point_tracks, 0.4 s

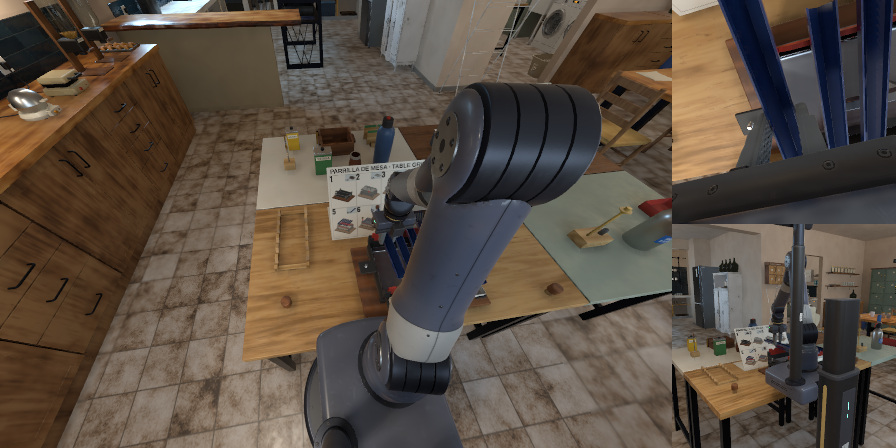R 162 48 712, 0 61 79, 98 -15 12, 28. Base. Head -8 52. Camera 793, 0 -61 -79
0: (394.0, 213.8, 0.617)
1: (378.8, 239.2, 0.709)
2: (393.1, 236.9, 0.715)
base: (0.000, 0.000, 0.000)
head: (-0.139, 0.908)

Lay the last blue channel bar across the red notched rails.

0: (397.8, 216.1, 0.615)
1: (386.2, 240.8, 0.708)
2: (392.3, 240.1, 0.710)
head: (-0.139, 0.910)
